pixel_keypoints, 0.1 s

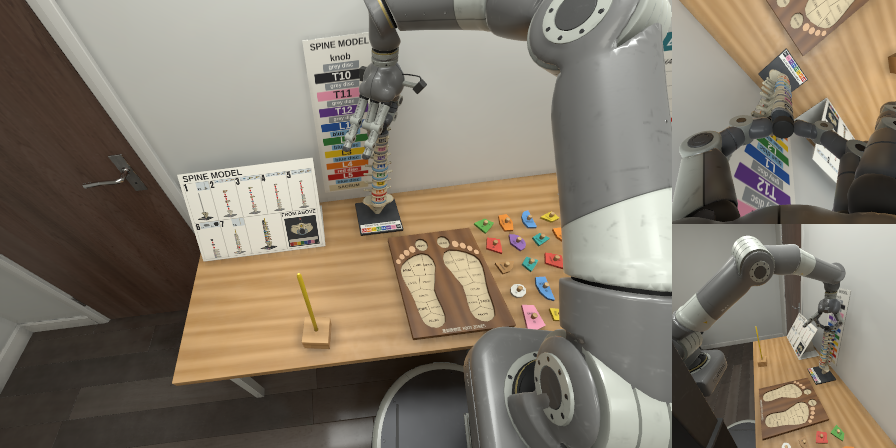R 123 -255 824, 8 63 77, -59 65 -47, 23, tips 0 -26 158, 30 123 159, 0 21 160, -30 120 161. Base. Camera 858, -8 -63 -77

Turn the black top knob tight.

R546292500548355492540360508t500508496i500492506m500486493r500492506
